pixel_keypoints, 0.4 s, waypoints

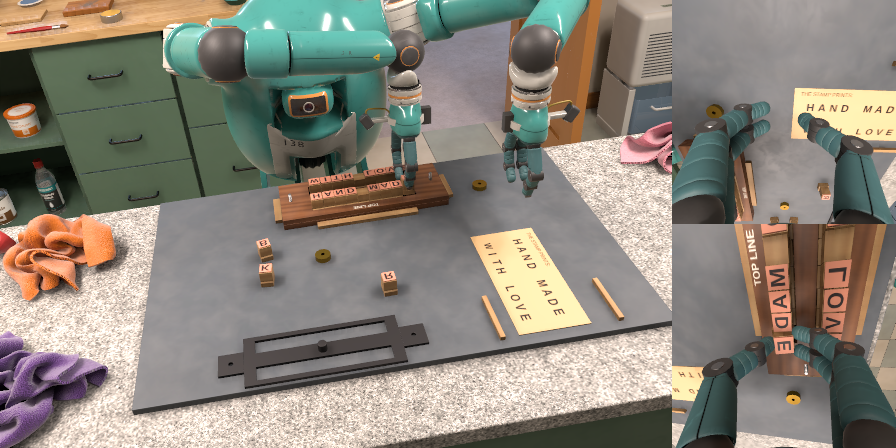R 134 -90 1240, 8 87 48, -10 -47 88, 17, tips 0 -17 145, 12 17 147, -12 18 147. L 320 -75 1129, 9 80 59, 12 58 -81, 30, tips 0 24 146, 12 -23 147, -12 -23 147. Base. Camera 1605, -9 -80 -60

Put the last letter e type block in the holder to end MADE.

R568343498571434510569426499t500509496i500492498m500494498 L690340500691446498679421502t500500500i500501500m500501500 B500500500
